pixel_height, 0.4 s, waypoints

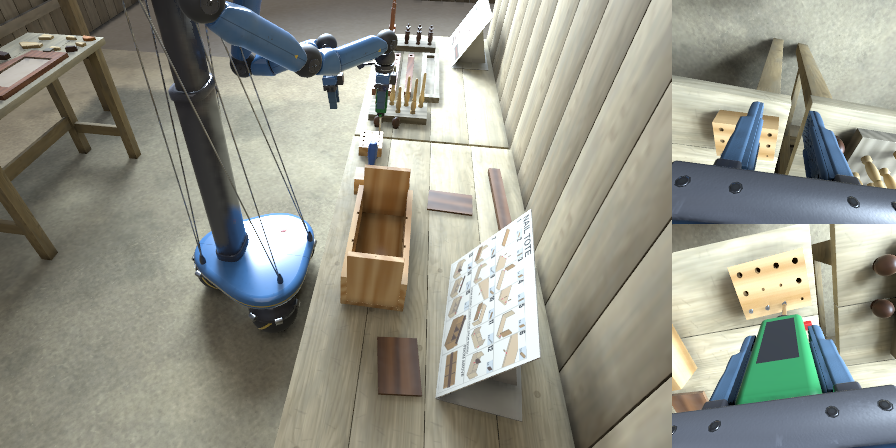R 165 798 1479, -1 100 0, 17 1 99, 46. L -10 833 1542, 12 99 -1, 16 -1 99, 40. Base. Camera 993, 0 69 72, 100 1 0

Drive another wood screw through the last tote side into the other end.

R381099202501500501490 L334102160500500500500 B500500500
